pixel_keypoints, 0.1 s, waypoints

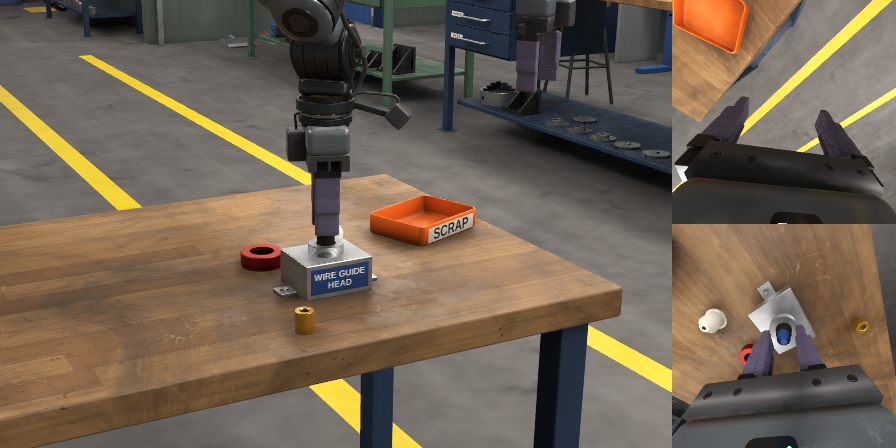R -13 -5 1330, -1 95 31, 10 31 -95, 33. L 298 -216 1609, 0 95 31, 46 -27 85, 94. Base. Camera 491, 0 -95 -31

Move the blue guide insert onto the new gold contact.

R489349500487489488489496512 L704158500 B500500500
